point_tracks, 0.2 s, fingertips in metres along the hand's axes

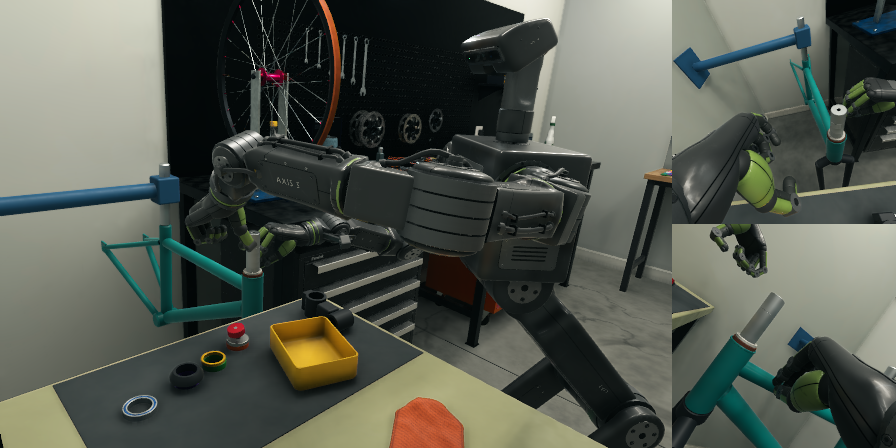R -181 90 1052, -65 74 -18, -55 -62 -56, 0, tips 15 42 124, 21 51 126, 4 50 125, -12 51 122, -28 53 109. L -183 39 802, 13 81 57, 84 21 -49, 29, tips 16 -16 108, 16 -77 108, 6 -44 74, -10 -40 66, -21 -40 59. Base. Camera 414, 6 -96 -28
0: (291.2, 223.8, 1.073)
1: (259.2, 264.8, 1.057)
2: (253.5, 259.9, 1.046)
3 thumb: (0.015, 0.042, 0.124)
4 index: (0.021, 0.051, 0.126)
5 middle: (0.004, 0.050, 0.125)
6 ring: (-0.012, 0.051, 0.122)
7 little: (-0.028, 0.053, 0.109)
10: (210.9, 186.3, 0.734)
11: (240.7, 248.4, 0.790)
12: (220.2, 241.8, 0.814)
13 thumb: (0.016, -0.016, 0.108)
14 index: (0.016, -0.077, 0.108)
15 middle: (0.006, -0.044, 0.074)
16 ring: (-0.010, -0.040, 0.066)
17 little: (-0.021, -0.040, 0.059)
base: (0.000, 0.000, 0.000)

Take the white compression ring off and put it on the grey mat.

0: (291.2, 223.8, 1.074)
1: (259.2, 264.8, 1.057)
2: (253.5, 259.9, 1.046)
3 thumb: (0.015, 0.044, 0.123)
4 index: (0.021, 0.048, 0.125)
5 middle: (0.004, 0.049, 0.125)
7 little: (-0.028, 0.054, 0.109)
10: (218.9, 177.6, 0.775)
11: (249.1, 234.3, 0.838)
12: (230.1, 228.4, 0.861)
13 thumb: (0.016, -0.017, 0.107)
14 index: (0.016, -0.077, 0.107)
15 middle: (0.006, -0.043, 0.074)
16 ring: (-0.010, -0.041, 0.066)
